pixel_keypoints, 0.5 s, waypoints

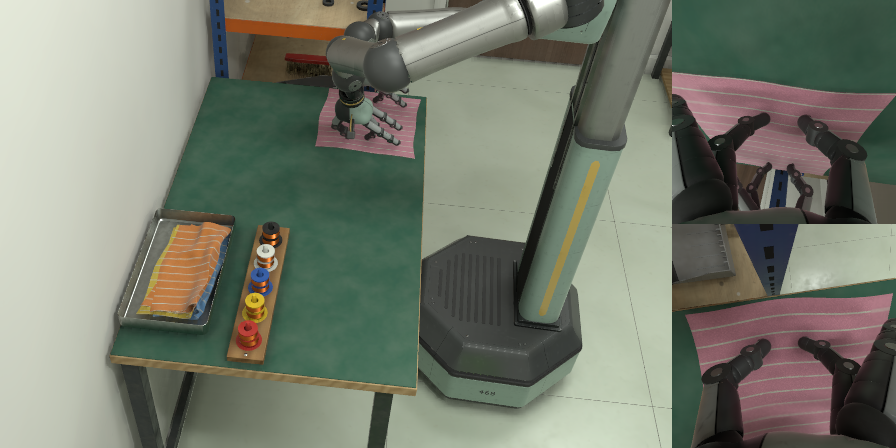R 81 -337 2126, 11 49 87, 98 8 -16, 31, tips 0 -24 144, 23 103 129, 0 24 146, -23 102 129. L 55 -226 2015, 11 49 87, -98 -8 17, 31, tips 0 25 144, 23 -103 129, 0 -24 146, -23 -102 129. Base. Camera 1294, 4 -70 -71

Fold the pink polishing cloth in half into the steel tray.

R530271502527314501542315501t500497502i500500500m500501500r500500501 L521325501518368500534370501t500502501i500501501m500500500r500501500 B500500500
